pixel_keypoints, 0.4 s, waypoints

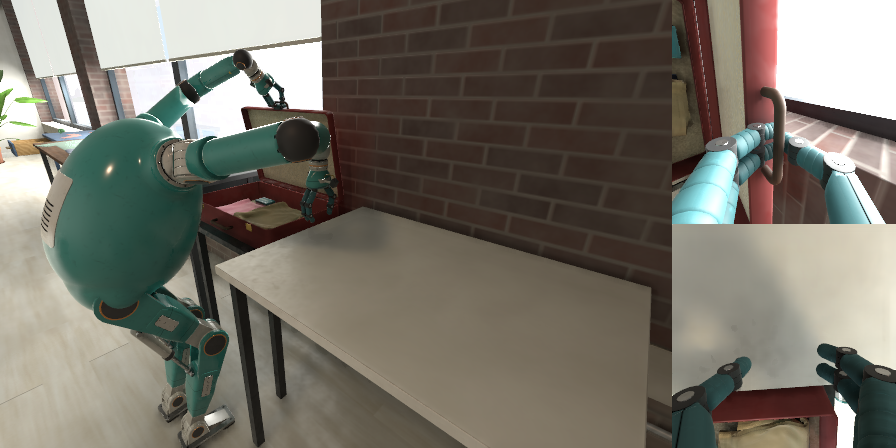R -53 -34 1063, 0 93 38, -70 27 -66, 69, tips 0 -44 146, 12 43 146, -12 42 146. L -226 -512 1383, 50 40 76, 45 -88 17, 0, tips 0 0 143, 12 -8 145, -12 -8 144. Base. Camera 552, 0 -92 -38

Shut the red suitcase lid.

R482429500494478503472489497t500499500i500500500m500500500 L427288500447316500445322500t500495498i500502499m500503499 B500500500
